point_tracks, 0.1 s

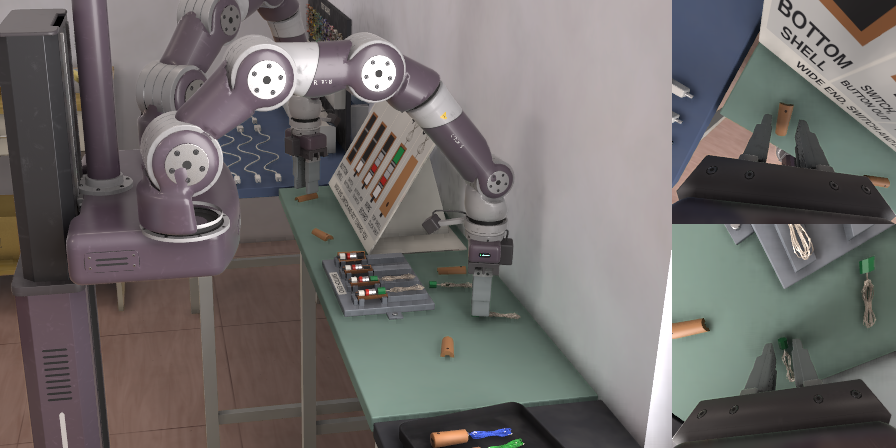R 239 132 1603, -1 93 36, 13 -35 93, 25. L -66 -86 2140, 0 93 36, 59 29 -75, 34. Base. Camera 722, 0 -93 -36
0: (483.7, 235.6, 1.560)
1: (479.5, 308.9, 1.582)
2: (479.2, 297.1, 1.624)
10: (304.6, 131.5, 2.097)
11: (312.4, 187.2, 2.120)
12: (298.4, 180.8, 2.160)
base: (0.000, 0.000, 0.000)

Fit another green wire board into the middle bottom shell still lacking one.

0: (483.7, 237.6, 1.562)
1: (479.5, 310.8, 1.584)
2: (479.2, 299.0, 1.626)
10: (304.6, 131.6, 2.097)
11: (312.4, 187.2, 2.119)
12: (298.4, 180.9, 2.160)
